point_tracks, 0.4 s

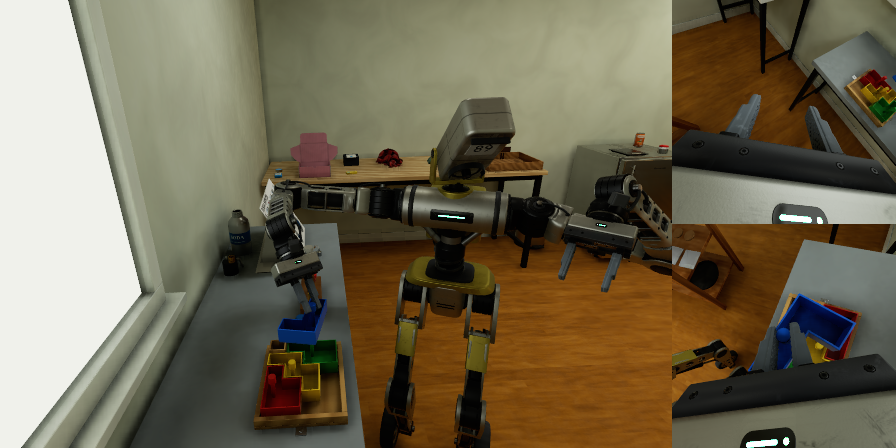R -57 194 915, 39 89 -24, -83 23 -50, 17. L 468 103 732, -49 82 -28, -74 -23 63, 60. Base. Camera 735, -3 -93 -37
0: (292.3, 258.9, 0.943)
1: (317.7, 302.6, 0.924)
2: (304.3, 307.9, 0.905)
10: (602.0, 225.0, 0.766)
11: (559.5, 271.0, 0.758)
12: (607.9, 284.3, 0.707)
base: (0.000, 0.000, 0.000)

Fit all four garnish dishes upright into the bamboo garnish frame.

0: (280.0, 283.4, 0.947)
1: (306.6, 325.8, 0.934)
2: (300.3, 329.6, 0.921)
10: (602.0, 225.0, 0.766)
11: (559.5, 270.9, 0.758)
12: (607.9, 284.3, 0.707)
